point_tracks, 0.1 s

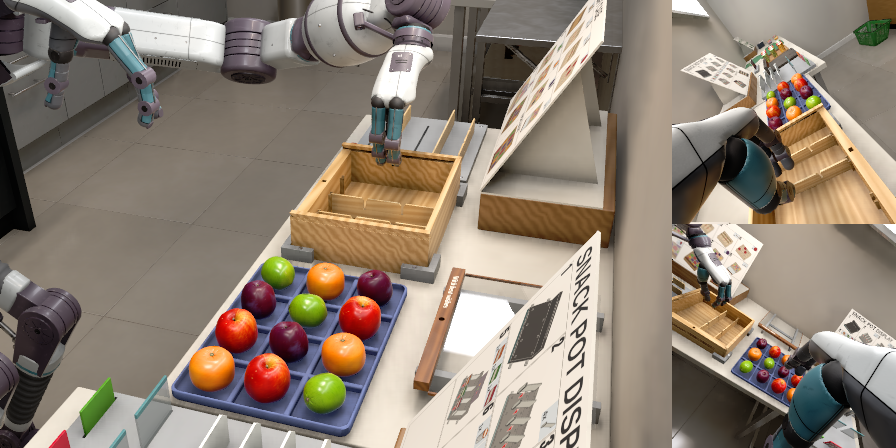R -302 -156 988, 1 86 50, 95 15 -27, 119, tips 21 -14 152, 30 130 154, 6 130 155. L 89 -120 1264, 1 89 45, 22 -44 87, 16, tips 21 -40 153, 34 -75 154, 9 -76 154. Base. Camera 1459, -1 -86 -50
0: (83.7, 7.8, 0.928)
1: (54.0, 96.2, 1.007)
2: (147.9, 107.2, 0.969)
3: (0.021, -0.014, 0.152)
4: (0.030, 0.130, 0.154)
5: (0.006, 0.130, 0.155)
10: (391.2, 78.5, 1.209)
11: (391.1, 145.9, 1.279)
12: (387.6, 153.8, 1.248)
13: (0.021, -0.040, 0.153)
14: (0.034, -0.075, 0.154)
15: (0.009, -0.076, 0.154)
base: (0.000, 0.000, 0.000)

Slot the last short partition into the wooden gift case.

0: (84.2, 7.7, 0.928)
1: (54.4, 96.0, 1.007)
2: (148.3, 107.1, 0.970)
10: (401.1, 71.0, 1.232)
11: (399.4, 137.5, 1.302)
12: (399.7, 145.2, 1.270)
14: (0.034, -0.076, 0.154)
